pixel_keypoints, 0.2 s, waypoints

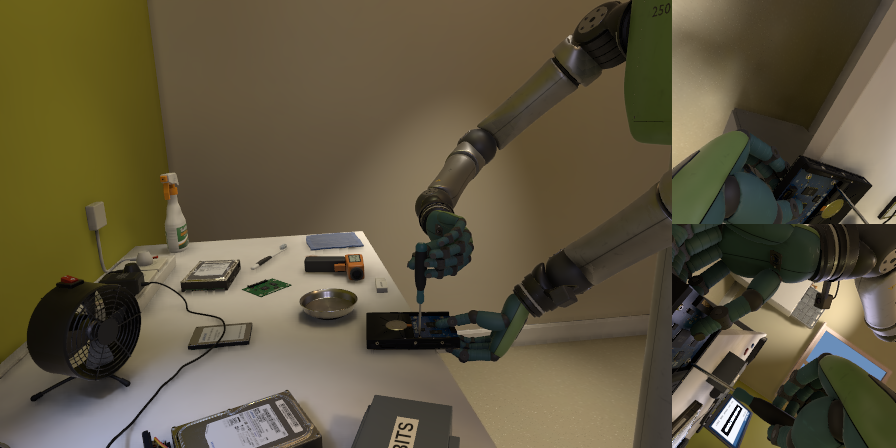R 136 66 711, -68 33 -65, 73 19 -66, 13, tips 13 30 126, 21 58 124, 4 58 123, -12 66 122, -27 70 109. L 182 184 770, -95 3 30, -5 -100 -6, 10, tips 16 -30 126, 22 -57 124, 5 -54 121, -12 -53 120, -28 -62 109. Camera 373, -4 -97 -24

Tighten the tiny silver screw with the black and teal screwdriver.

R637527477583561496592567504t503528490i499487495m501489495r500500501l500500500 L684669500607656501607673500t500478493i499509497m500505497r500500500l500499500
